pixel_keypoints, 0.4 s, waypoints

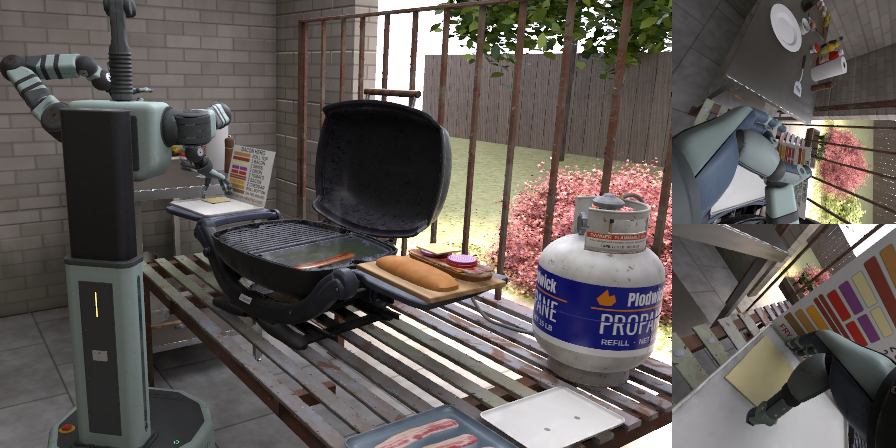R -473 -115 2488, -1 97 25, 72 -16 67, 81, tips 13 -16 100, 17 92 103, 3 95 102, -11 96 99. L -686 -459 2309, 84 -12 54, 36 -61 -70, 39, tips 12 -4 104, 13 -74 105, 6 -37 62, -8 -34 55. Base. Camera 772, 2 -97 -24

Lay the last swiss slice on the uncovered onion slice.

R379417502t500500500i500503498m500500500r500500500 L279312500314302500311320500t500500500i500500500m500500499r500500500 B500500500
